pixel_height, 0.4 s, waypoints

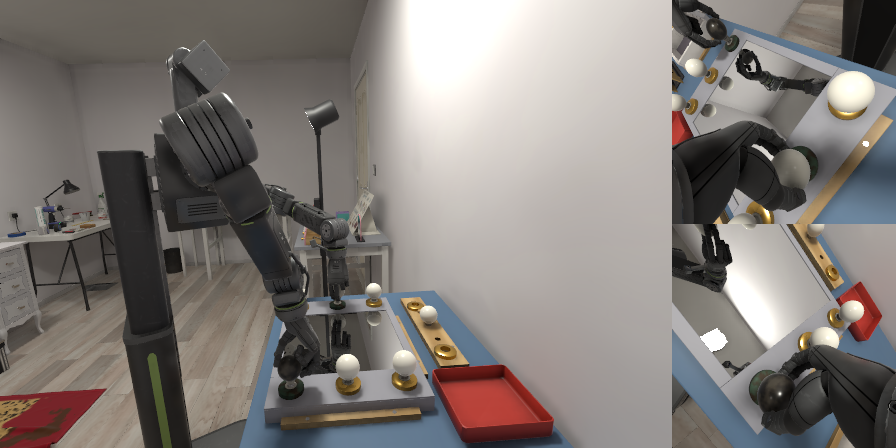R -109 413 570, -45 87 -17, 86 48 18, 43, tips 13 11 104, 20 67 105, 5 67 105, -8 35 48, -18 34 43. L -12 414 944, 12 87 47, 9 -48 87, 43, tips 12 -11 105, 20 -66 105, 5 -66 105, -8 -34 48, -18 -35 43. Base. Camera 506, -1 20 98, 100 4 0

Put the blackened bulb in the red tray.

R289365092501375500485t499519497i499492499m500493498r500500500l500501499 L336289092500377500485t501482497i499510498m500510498r500499499l500500500 B500500500
